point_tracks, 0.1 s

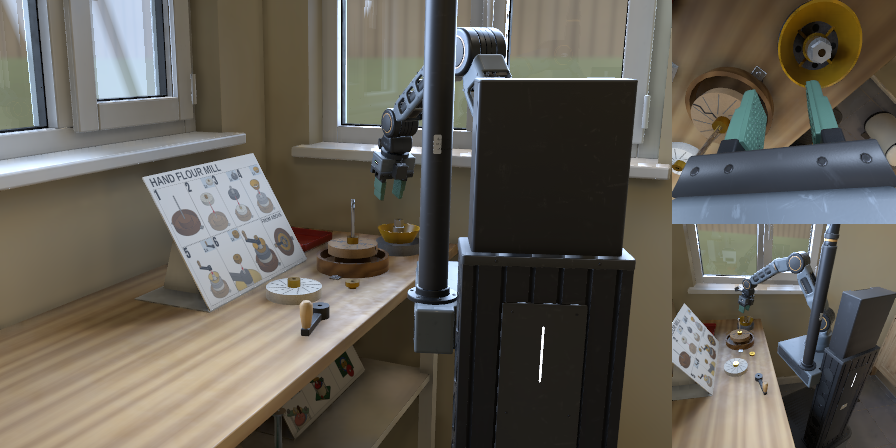R 134 -80 1819, -11 88 46, 91 -9 40, 42. Base. Camera 1274, 0 -97 -22
0: (394.7, 147.6, 1.764)
1: (376.8, 192.4, 1.806)
2: (398.2, 190.5, 1.831)
base: (0.000, 0.000, 0.000)

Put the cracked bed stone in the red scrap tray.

0: (392.5, 144.2, 1.721)
1: (370.3, 186.7, 1.775)
2: (391.6, 184.8, 1.803)
